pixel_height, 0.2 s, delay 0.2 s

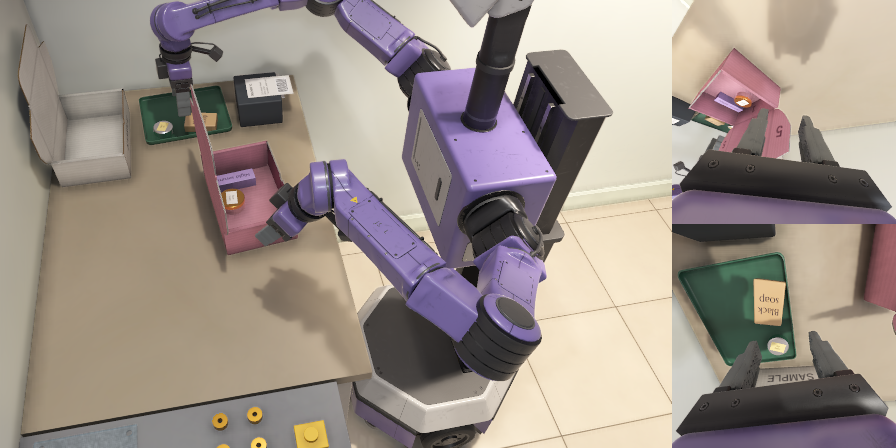R -333 939 1159, -7 100 -1, 33 1 -94, 67. L -83 865 713, -48 83 27, -50 -1 -86, 44. Base. Camera 1047, 3 77 64, 100 -4 0

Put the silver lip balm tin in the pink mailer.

R160113060502500500500 L272227183 B500500500
